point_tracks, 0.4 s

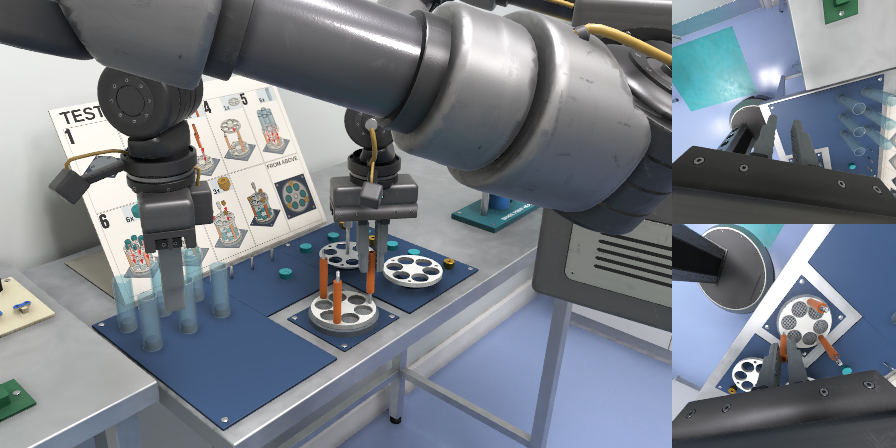R 49 52 910, -1 91 41, -99 5 -13, 10. L -168 70 679, -1 91 41, -31 -40 87, 21. Base. Camera 492, 1 -91 -42
0: (372.6, 179.6, 0.860)
1: (380.9, 260.1, 0.912)
2: (359.4, 261.4, 0.908)
10: (161.0, 181.5, 0.629)
11: (170.7, 280.7, 0.697)
12: (174.3, 300.0, 0.661)
base: (0.000, 0.000, 0.000)

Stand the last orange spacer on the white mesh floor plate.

0: (373.5, 188.7, 0.865)
1: (380.1, 268.3, 0.917)
2: (360.9, 269.4, 0.913)
10: (161.7, 181.5, 0.629)
11: (171.3, 280.7, 0.696)
12: (174.9, 300.0, 0.661)
